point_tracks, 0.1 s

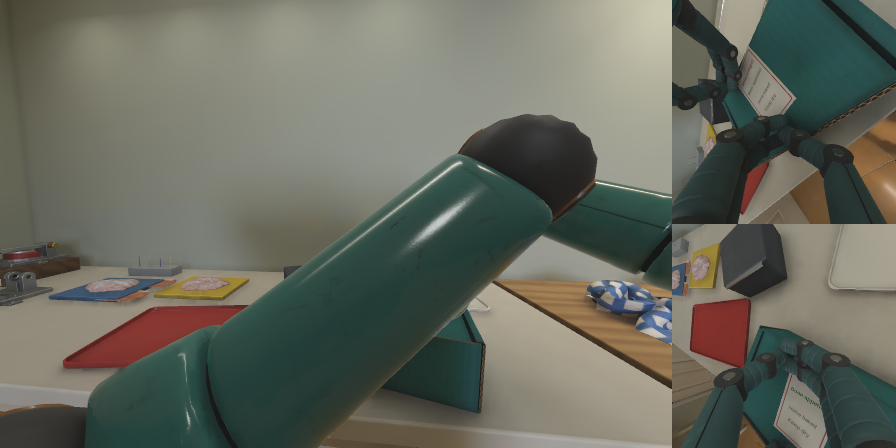R 72 107 433, -52 77 37, 85 47 22, 0, tips 0 -5 145, 12 4 146, -12 3 146. L 79 130 313, -17 70 70, 35 70 -62, 0, tips 0 1 142, 12 -5 146, -12 -5 146. Base. Camera 256, 0 -100 -9
0: (412.7, 231.4, 0.389)
1: (368.1, 276.1, 0.431)
2: (376.6, 280.4, 0.436)
3: (0.000, -0.005, 0.145)
4: (0.012, 0.004, 0.146)
5: (-0.012, 0.003, 0.146)
10: (432.4, 268.2, 0.229)
11: (395.5, 323.2, 0.306)
12: (388.3, 309.5, 0.319)
13: (0.000, 0.001, 0.142)
14: (0.012, -0.005, 0.146)
15: (-0.012, -0.005, 0.146)
base: (0.000, 0.000, 0.000)

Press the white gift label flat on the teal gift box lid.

0: (413.9, 231.4, 0.389)
1: (369.2, 276.2, 0.431)
2: (377.7, 280.5, 0.435)
3: (0.000, -0.002, 0.144)
4: (0.012, 0.002, 0.146)
10: (431.4, 272.8, 0.230)
11: (394.8, 326.8, 0.307)
12: (387.4, 312.6, 0.320)
13: (0.000, 0.001, 0.143)
14: (0.012, 0.000, 0.144)
15: (-0.012, 0.000, 0.144)
